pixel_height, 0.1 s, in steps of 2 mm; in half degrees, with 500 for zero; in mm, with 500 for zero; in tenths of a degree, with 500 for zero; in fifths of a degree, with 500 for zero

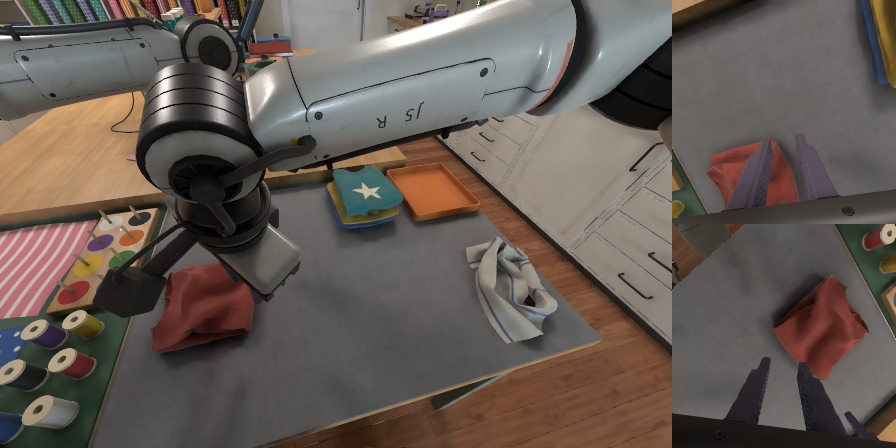R -125 319 190, -19 96 20, -78 -27 56, 36. L -162 327 345, -2 100 -6, 100 3 6, 31. Base. Head 0 46. Camera 1258, 0 72 70, 100 0 0

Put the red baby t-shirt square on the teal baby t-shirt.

R248286469498512503500 L250215464500499501500 B500500500 E500501
